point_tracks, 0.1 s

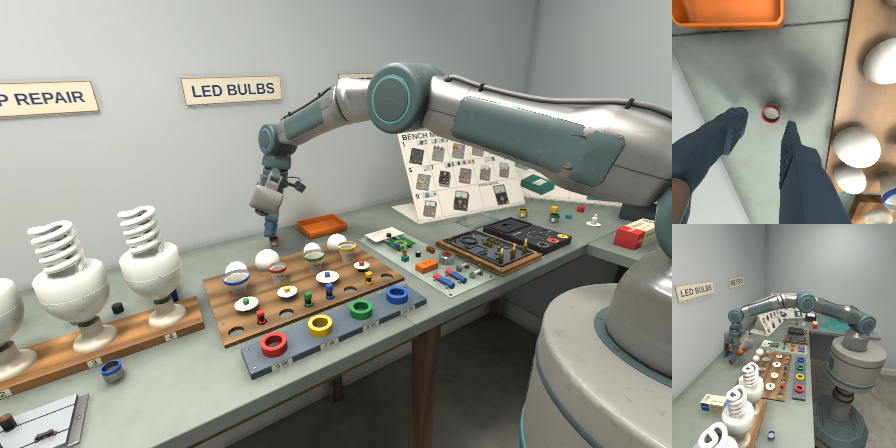R -180 22 892, -15 93 34, 16 36 -92, 45. Base. Camera 385, -6 -93 -37
0: (273.1, 188.8, 0.852)
1: (269.8, 226.7, 0.922)
2: (269.1, 235.8, 0.862)
base: (0.000, 0.000, 0.000)

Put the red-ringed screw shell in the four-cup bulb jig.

0: (273.4, 189.9, 0.853)
1: (270.2, 228.3, 0.918)
2: (268.9, 235.6, 0.871)
